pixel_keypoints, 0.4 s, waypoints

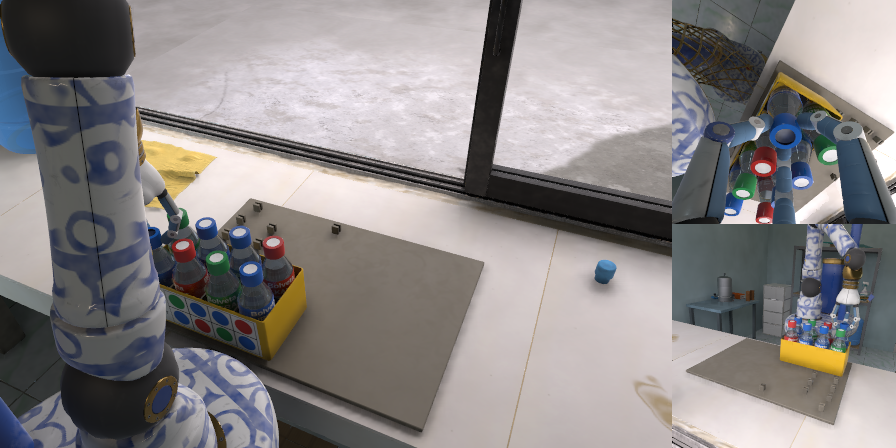R -311 22 883, 3 78 63, 43 -58 69, 31, tips 0 -23 146, 22 13 146, -19 11 146. Base. Camera 748, -3 -78 -63

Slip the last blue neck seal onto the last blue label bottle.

R297435506309532511323513499t500503499i496499499m503498499 B500500500
